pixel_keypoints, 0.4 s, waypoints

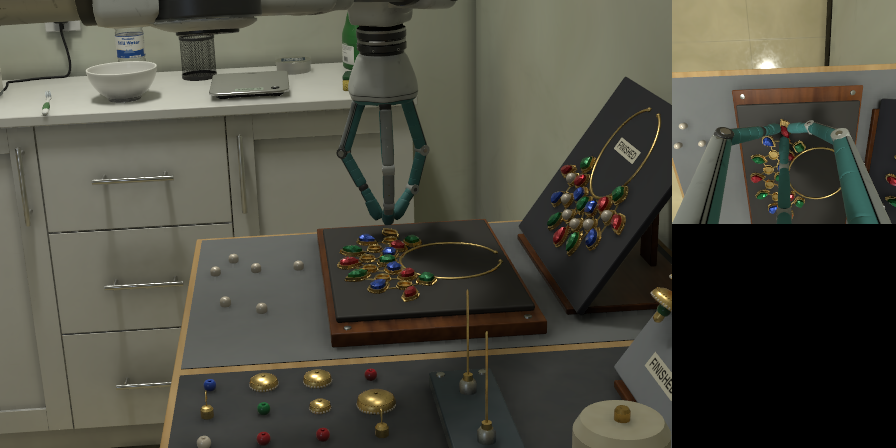R 64 -15 1391, 5 94 33, 88 12 -47, 13, tips 0 -12 199, 11 6 199, -11 7 199. Base. Camera 489, -4 -95 -32

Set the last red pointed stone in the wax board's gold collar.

R548343500541481499561484501t500500500i499499499m501499500 B500500500
